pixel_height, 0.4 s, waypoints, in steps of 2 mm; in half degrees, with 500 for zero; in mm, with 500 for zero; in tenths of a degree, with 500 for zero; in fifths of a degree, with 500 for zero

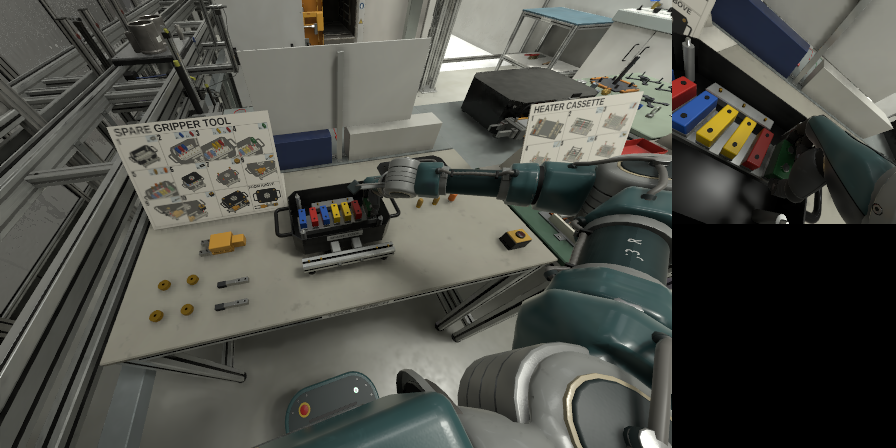R 101 511 469, -3 100 0, -20 0 98, 33, tips 14 13 124, 14 77 125, 6 45 63, -10 43 56, -22 42 51. Base. Head -17 52. Camera 1423, 0 79 62, 100 0 0

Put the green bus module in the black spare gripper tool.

R368207452499499499485t504533492i504469491m500500500r500499500l500500500 B500500500
